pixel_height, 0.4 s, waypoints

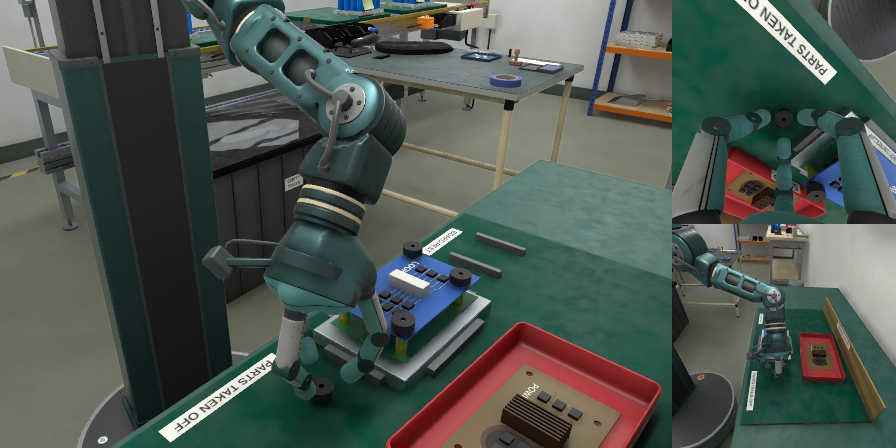R -13 378 426, 0 100 0, 52 0 85, 37, tips 0 -27 152, 24 14 152, -23 13 152. Base. Camera 428, 0 46 89, 100 0 0

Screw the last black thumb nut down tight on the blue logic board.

R321381033500498500501t500500500i501500500m500500500 B500500500
